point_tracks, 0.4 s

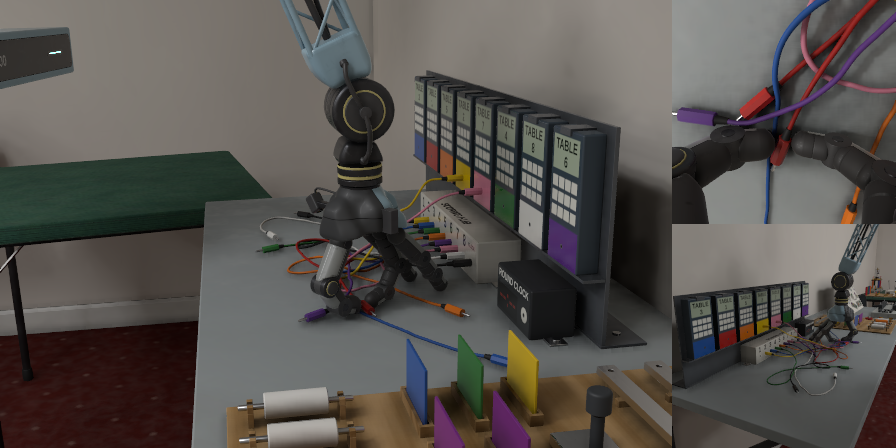R 37 117 1098, 3 96 27, 76 -20 62, 13, tips 0 -20 156, 30 124 157, 0 17 160, -30 125 157. Base. Camera 411, -3 -96 -27
0: (360.0, 223.7, 1.066)
1: (353.1, 310.1, 1.087)
2: (370.7, 303.8, 1.108)
3: (0.000, -0.020, 0.156)
4: (0.030, 0.124, 0.157)
5: (0.000, 0.017, 0.160)
6: (-0.030, 0.125, 0.157)
base: (0.000, 0.000, 0.000)

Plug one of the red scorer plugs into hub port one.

0: (360.6, 225.1, 1.067)
1: (354.8, 310.9, 1.090)
2: (370.3, 305.3, 1.109)
3: (0.000, -0.023, 0.158)
4: (0.030, 0.125, 0.157)
5: (0.000, 0.009, 0.160)
